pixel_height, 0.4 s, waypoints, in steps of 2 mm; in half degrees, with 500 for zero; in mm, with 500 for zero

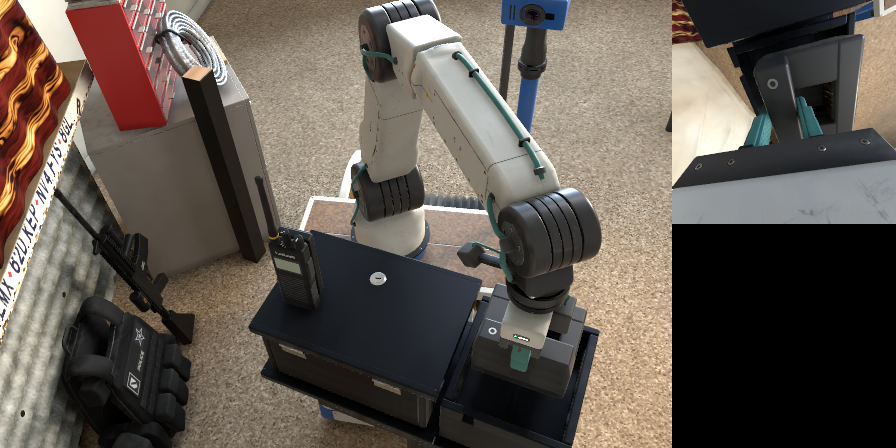R 166 723 426, 1 100 0, 43 0 90, 34. Camera 1952, -8 73 67, 99 11 0

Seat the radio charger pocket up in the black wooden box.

R523352607501500500466
